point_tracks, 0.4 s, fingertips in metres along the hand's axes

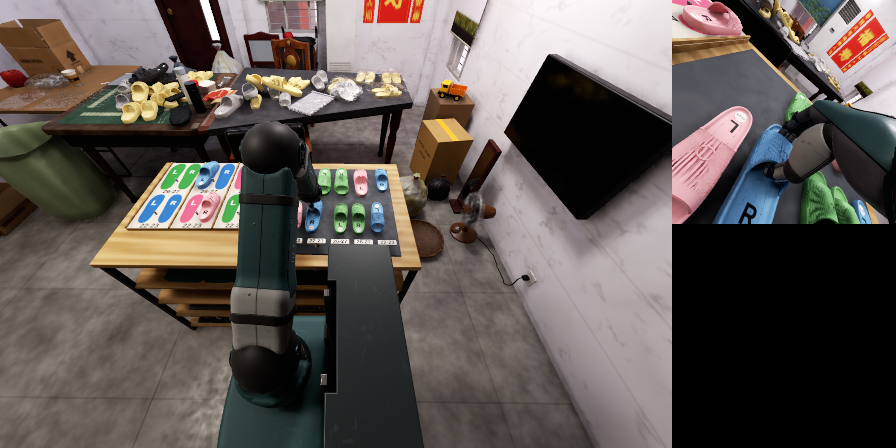R -90 -78 983, 1 57 82, 7 -82 57, 45, tips 15 16 124, 21 76 125, 4 77 125. Base. Head -90 50. Camera 746, 0 -64 -77
0: (310.2, 182.9, 0.884)
1: (311.9, 210.1, 0.964)
2: (313.9, 197.7, 1.001)
3 thumb: (0.015, 0.016, 0.124)
4 index: (0.021, 0.076, 0.125)
5 middle: (0.004, 0.077, 0.125)
base: (0.000, 0.000, 0.000)
head: (-1.570, 0.872)

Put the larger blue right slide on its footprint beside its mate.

0: (308.0, 168.1, 0.868)
1: (310.3, 194.9, 0.954)
2: (311.7, 186.4, 0.980)
3 thumb: (0.016, 0.028, 0.123)
4 index: (0.021, 0.067, 0.124)
5 middle: (0.004, 0.071, 0.124)
